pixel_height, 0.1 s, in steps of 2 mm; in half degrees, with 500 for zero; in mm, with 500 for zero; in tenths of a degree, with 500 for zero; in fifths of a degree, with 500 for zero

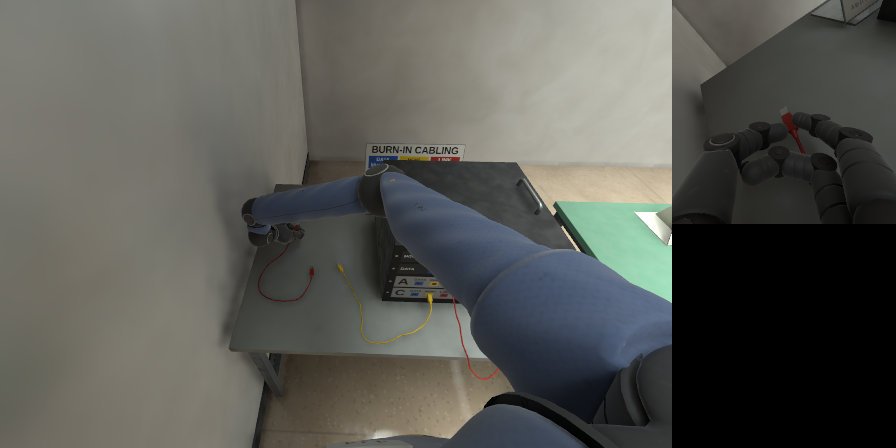R -180 881 811, 26 65 72, 75 33 -57, 0, tips 0 -6 169, 15 19 176, -15 -25 119. Base. Head -14 46. Camera 1742, 0 73 69, 100 0 0

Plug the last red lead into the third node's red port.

R292223446500498499500t500514491i500480492m500500500 B500500500 E500500
